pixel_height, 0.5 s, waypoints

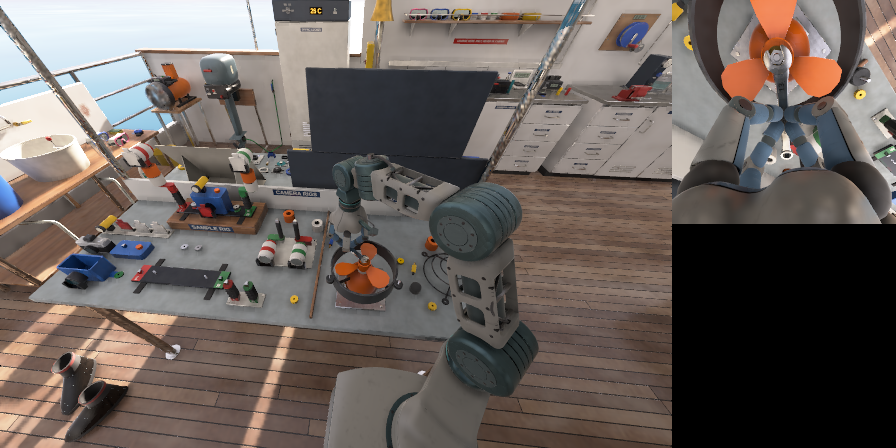R 37 557 469, 0 100 0, -99 0 12, 11, tips 0 -15 154, 13 0 154, 0 15 155, -13 0 154. Base. Head 9 45. Camera 736, 0 71 71, 100 0 0

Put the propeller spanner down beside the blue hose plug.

R343242181500492499489t500513493i480500487m500478485r520500487 B500500499 E498500
